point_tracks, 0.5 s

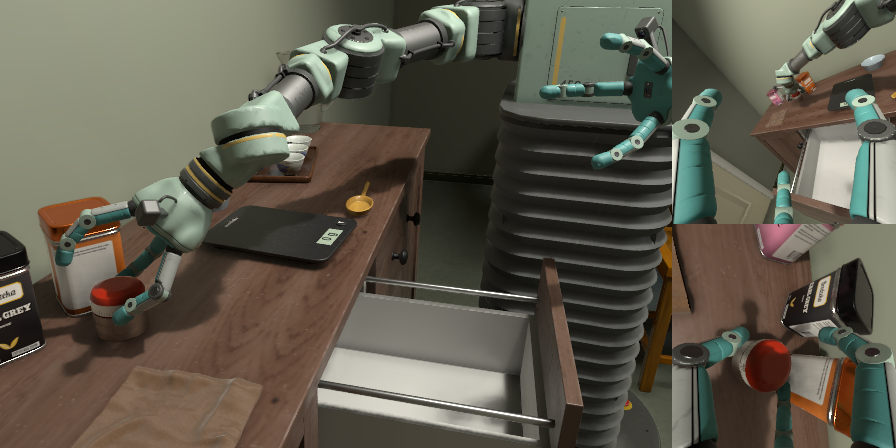R -267 68 672, -72 70 4, -58 -63 52, 88, tips 0 -52 147, 45 26 147, -45 26 147. L 317 -159 735, -97 15 -17, -21 -32 92, 142, tips 0 82 147, 71 -41 147, -71 -41 147. Camera 1211, 0 -92 -39
0: (178.1, 209.2, 0.668)
1: (123.3, 314.0, 0.644)
2: (88.2, 250.9, 0.700)
3: (0.000, -0.052, 0.147)
4: (0.045, 0.026, 0.147)
5: (-0.045, 0.026, 0.147)
10: (667.1, 88.0, 0.756)
11: (549.2, 91.2, 0.810)
12: (628.2, 106.9, 0.660)
13: (0.000, 0.082, 0.147)
14: (0.071, -0.041, 0.147)
15: (-0.071, -0.041, 0.147)

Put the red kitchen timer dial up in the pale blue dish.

0: (179.0, 208.2, 0.669)
1: (123.7, 311.6, 0.647)
2: (89.8, 250.8, 0.701)
3: (0.000, -0.048, 0.147)
4: (0.042, 0.024, 0.147)
5: (-0.042, 0.024, 0.147)
10: (667.2, 88.2, 0.756)
11: (549.3, 91.3, 0.810)
12: (628.4, 106.9, 0.660)
